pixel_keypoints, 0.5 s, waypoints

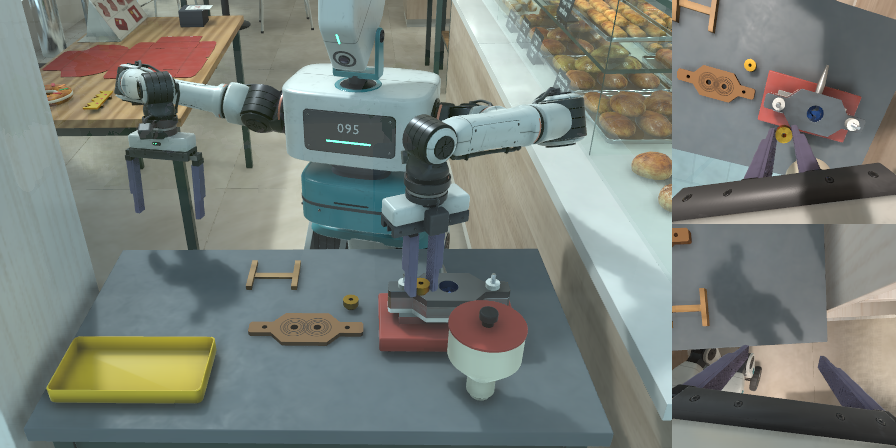R -354 -31 1402, 0 92 40, -97 -10 21, 128. L 140 100 1084, 2 86 52, 93 -21 31, 28. Base. Camera 788, -3 -85 -52

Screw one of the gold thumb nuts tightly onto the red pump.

R328396500366481500302472500 L648457510648545512634558507 B500500500
